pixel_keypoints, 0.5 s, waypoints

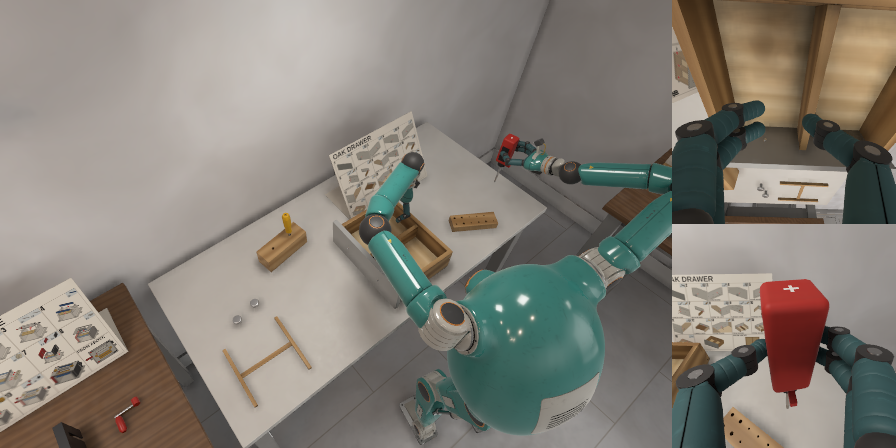R 604 -257 1514, -58 -41 70, 78 -52 34, 34, tips 0 -21 142, 12 30 148, -12 31 148. L 209 -34 1558, -17 69 70, 60 64 -49, 35, tips 0 26 145, 12 -26 146, -12 -26 146. Base. Camera 1403, -2 -60 -80

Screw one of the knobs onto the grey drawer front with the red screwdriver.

R700406499665393501673385498t500539474i500460483m500460485 L565447499562494498550476501t500501500i500500500m500499500 B561566497
